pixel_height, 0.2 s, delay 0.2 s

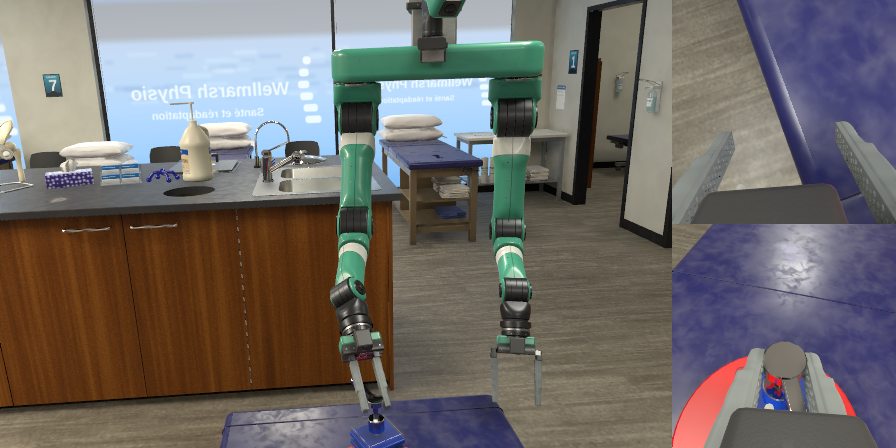R 52 593 892, 17 56 -81, -98 0 -21, 30. L 382 724 1092, -9 88 -47, -98 0 19, 80. Base. Camera 793, -1 27 96, 100 4 0

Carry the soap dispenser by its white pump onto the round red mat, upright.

R374407192500500500470 L515398069 B500500500
